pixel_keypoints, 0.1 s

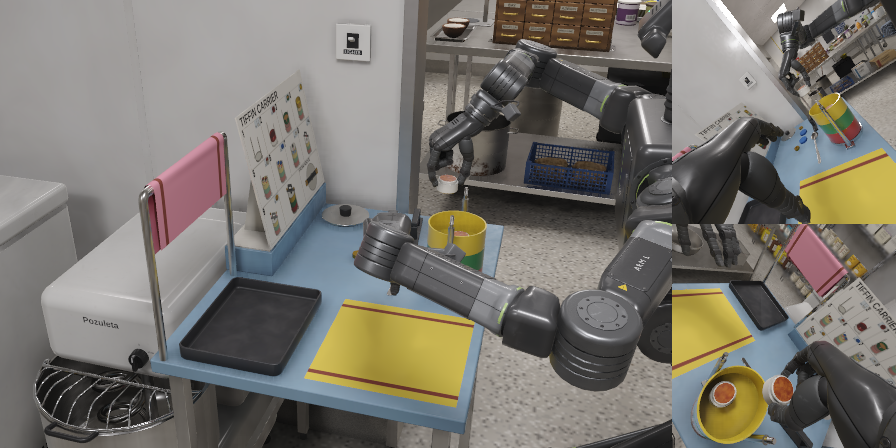R 229 -91 1484, 0 89 45, -99 6 -13, 24, tips 14 19 124, 15 72 125, 6 45 63, -10 43 55, -22 42 51. L 105 59 1242, 6 55 84, -10 84 -54, 96, tips 15 12 123, 21 -106 124, 4 -106 125, -13 -107 122, -28 -104 102. Base. Camera 1642, 0 -89 -45

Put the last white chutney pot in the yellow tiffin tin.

R620365504623446503609448504t501512498i502488498m500500500r500500500l500500500 L560492500 B500500500
